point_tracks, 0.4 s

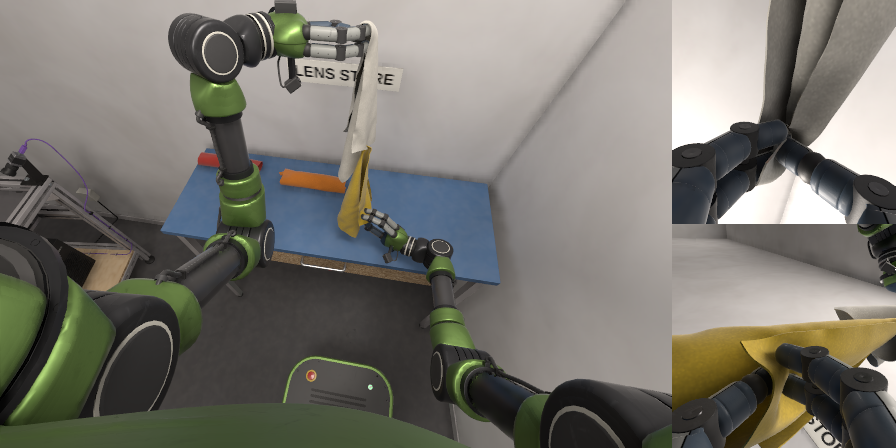R 88 -23 816, -76 -58 -28, 49 -23 -84, 0, tips 0 -6 146, 12 3 147, -12 3 147. L 41 -299 452, 99 -4 10, -10 -75 65, 0, tips 0 3 142, 12 -7 146, -12 -7 146. Base. Camera 1710, 0 -51 -86
0: (395.0, 238.8, 0.849)
1: (363.7, 216.0, 0.824)
2: (367.8, 214.2, 0.807)
3: (0.000, -0.006, 0.146)
4: (0.012, 0.003, 0.147)
5: (-0.012, 0.003, 0.147)
10: (284.4, 33.5, 0.440)
11: (359.6, 33.6, 0.459)
12: (361.6, 37.6, 0.446)
13: (0.000, 0.003, 0.142)
14: (0.012, -0.007, 0.146)
15: (-0.012, -0.007, 0.146)
base: (0.000, 0.000, 0.000)

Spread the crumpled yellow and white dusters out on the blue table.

0: (395.3, 238.6, 0.850)
1: (364.0, 215.8, 0.825)
2: (368.2, 213.9, 0.808)
3: (0.000, 0.012, 0.136)
4: (0.012, -0.014, 0.139)
5: (-0.012, -0.011, 0.140)
10: (285.4, 33.3, 0.441)
11: (360.5, 33.5, 0.460)
12: (362.5, 37.5, 0.446)
13: (0.000, -0.007, 0.137)
14: (0.012, 0.005, 0.140)
15: (-0.012, 0.005, 0.140)
